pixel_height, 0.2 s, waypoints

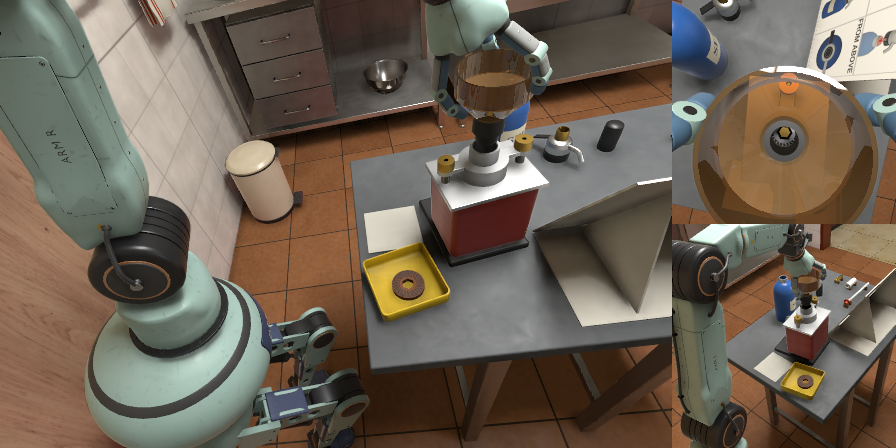R 160 270 457, 44 89 12, -21 23 -95, 91, tips 0 -54 146, 47 28 147, -44 26 146. Base. Camera 583, -15 73 66, 98 20 0

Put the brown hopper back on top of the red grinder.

R493086307500500500485t500520498i472483494m528485493
